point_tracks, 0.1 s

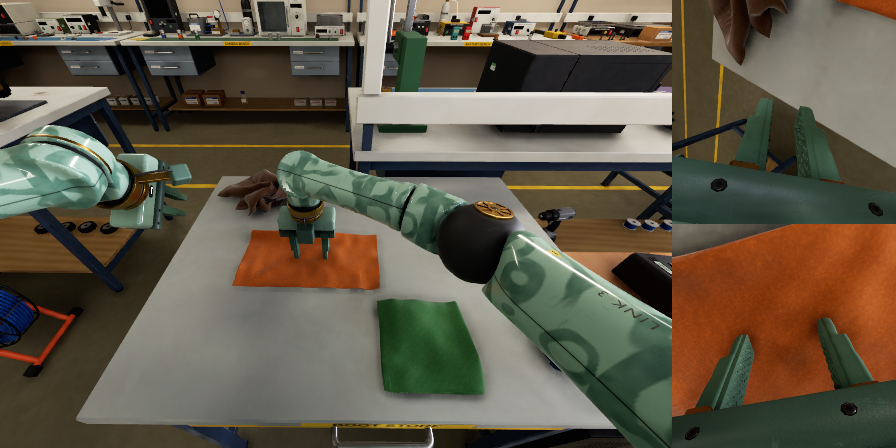R -57 66 587, 1 73 68, 100 2 -3, 54. L -307 -37 496, -1 12 99, -1 99 -12, 20. Base. Head 0 43. Camera 1269, 0 -73 -68
0: (305.6, 211.9, 0.505)
1: (294.0, 251.2, 0.588)
2: (326.1, 252.0, 0.586)
10: (127.1, 188.1, 0.377)
11: (175.7, 213.9, 0.493)
12: (177.4, 193.6, 0.498)
base: (0.000, 0.000, 0.000)
head: (0.000, 0.752)

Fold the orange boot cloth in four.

0: (306.1, 212.9, 0.506)
1: (294.5, 252.0, 0.590)
2: (326.5, 252.8, 0.587)
